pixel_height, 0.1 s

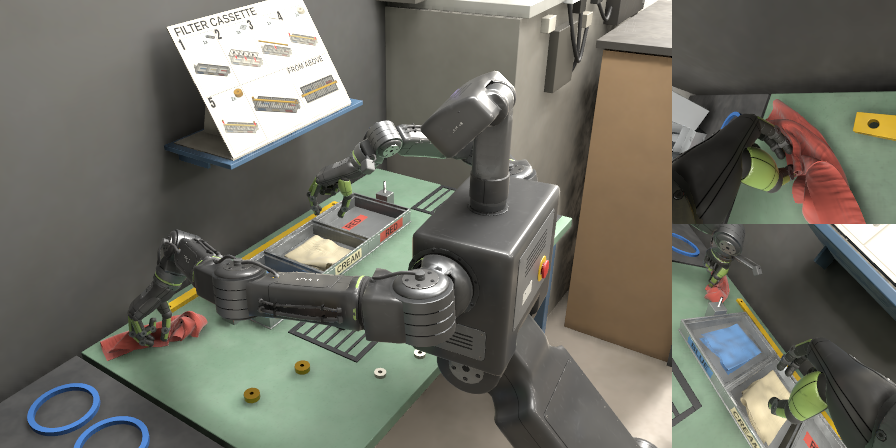R -50 732 1409, -14 99 3, -97 -15 20, 40, tips 15 20 125, 24 75 126, 6 74 126, -10 40 66, -22 39 60. L -433 897 1164, 11 99 -13, 97 -8 21, 14, tips 15 -32 124, 24 -61 125, 6 -61 125, -10 -40 66, -21 -39 60. Base. Camera 915, -2 48 88, 100 5 0

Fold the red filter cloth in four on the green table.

R328209184t500500500m500500500r500500500l500500500 L156339016500500500501t500500500i500499500m500500500r499500500l501500500 B500500500
